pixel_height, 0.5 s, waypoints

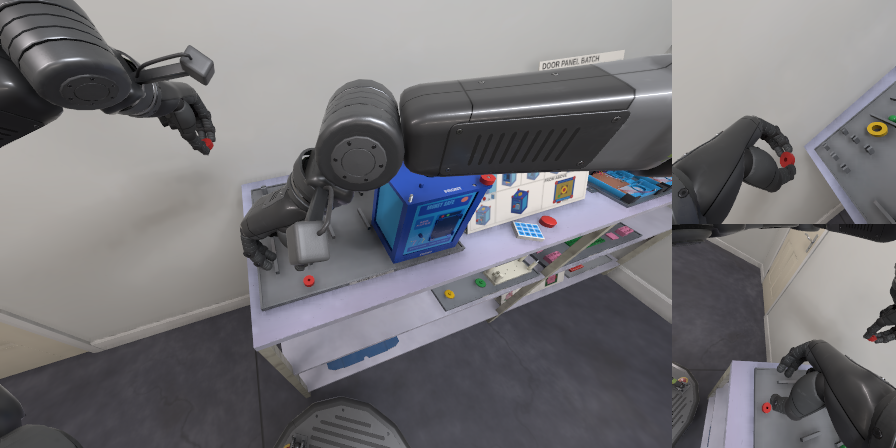R -87 285 192, 0 100 -1, -98 0 21, 33, tips 14 23 124, 24 71 125, 6 71 125, -10 40 66, -22 39 59. L -252 197 403, -4 97 26, 14 26 -95, 17, tips 15 -31 124, 24 -62 124, 7 -64 125, -10 -43 56, -22 -42 51. Base. Head 12 38. Camera 470, -2 73 68, 100 3 0

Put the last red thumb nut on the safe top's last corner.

R291262152500500500501t500500500i500499500r500500500l500500500 L204141273500500500485t500488497i499503500m499508497r500500500l500500500 B500500500
